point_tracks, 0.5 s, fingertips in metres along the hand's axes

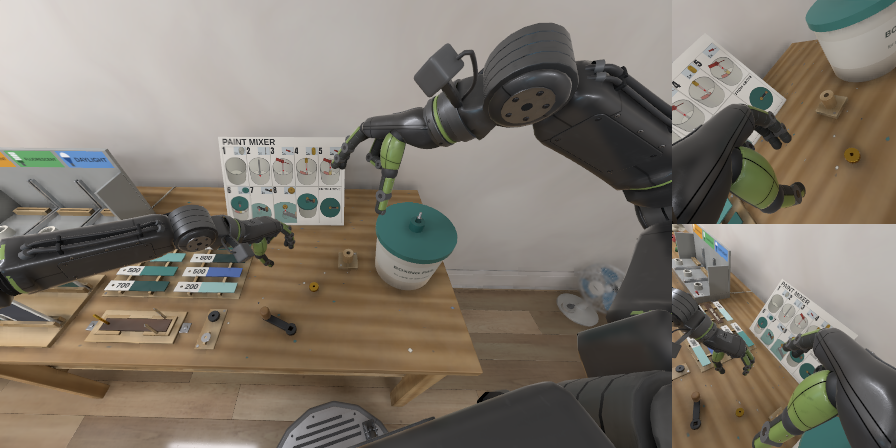R 37 -66 378, -38 71 59, -51 -69 51, 96, tips 15 -12 123, 24 105 124, 6 106 125, -10 40 66, -22 39 59. L -142 72 591, 17 66 73, -58 67 -47, 49, tips 15 -14 124, 24 -79 125, 6 -79 126, -10 -40 66, -21 -39 60. Base. Camera 619, 0 -70 -71
0: (398.2, 106.6, 0.307)
1: (380.0, 205.4, 0.348)
2: (339.2, 161.5, 0.407)
3 thumb: (0.015, -0.012, 0.123)
4 index: (0.024, 0.105, 0.124)
5 middle: (0.006, 0.106, 0.125)
6 ring: (-0.010, 0.040, 0.066)
7 little: (-0.022, 0.039, 0.059)
10: (259.1, 219.6, 0.503)
11: (268.7, 262.0, 0.574)
12: (287.8, 242.0, 0.607)
13 thumb: (0.015, -0.014, 0.124)
14 index: (0.024, -0.079, 0.125)
15 middle: (0.006, -0.079, 0.126)
16 ring: (-0.010, -0.040, 0.066)
17 little: (-0.021, -0.039, 0.060)
base: (0.000, 0.000, 0.000)

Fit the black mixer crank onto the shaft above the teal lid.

0: (398.4, 106.8, 0.307)
1: (380.1, 205.3, 0.349)
2: (339.4, 161.5, 0.408)
4 index: (0.023, 0.106, 0.124)
6 ring: (-0.010, 0.040, 0.067)
10: (304.2, 246.7, 0.552)
11: (297.4, 279.0, 0.629)
12: (321.4, 268.9, 0.648)
14 index: (0.023, -0.079, 0.125)
